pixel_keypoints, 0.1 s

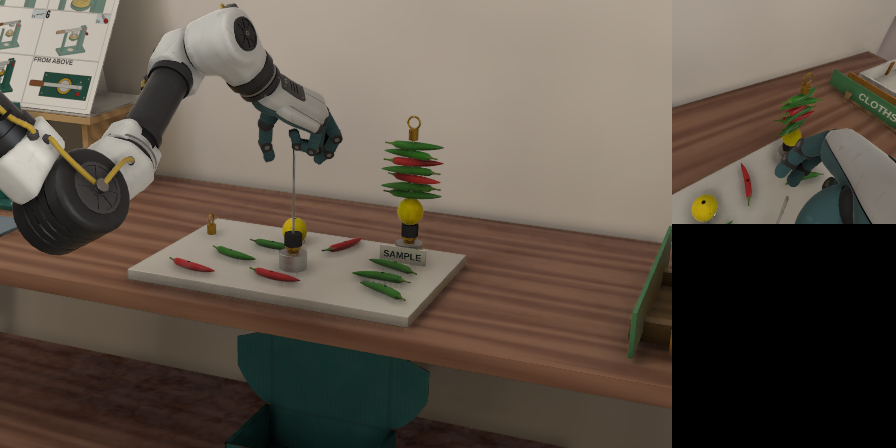R -58 -100 1553, -10 73 68, 98 -4 18, 53, tips 15 13 125, 24 81 126, 6 81 126, -10 40 66, -21 39 59. Base. Camera 1380, 2 -95 -30

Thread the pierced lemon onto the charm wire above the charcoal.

R463251522434358520481357519t500501500i500498500m500498500r500500501l500500501
